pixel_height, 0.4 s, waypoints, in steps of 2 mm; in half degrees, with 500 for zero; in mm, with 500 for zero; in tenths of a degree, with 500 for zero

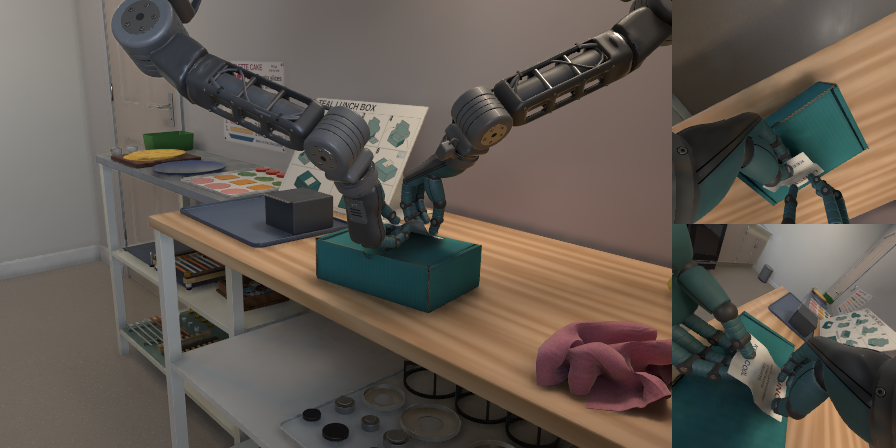R 153 289 1046, 5 100 8, -64 -3 77, 25, tips 15 27 125, 21 66 125, 4 67 125, -12 67 122. L 93 275 993, 63 29 72, 19 -96 22, 0, tips 16 -40 124, 22 -51 125, 4 -51 125, -12 -47 122. Base. Camera 1250, 0 27 96, 100 0 0

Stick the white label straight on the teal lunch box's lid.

R421232473502498499499t500500500i500500500m500500500r500500500 L392224487500500500501t501489496i499506498m500503498r500500500 B500500500
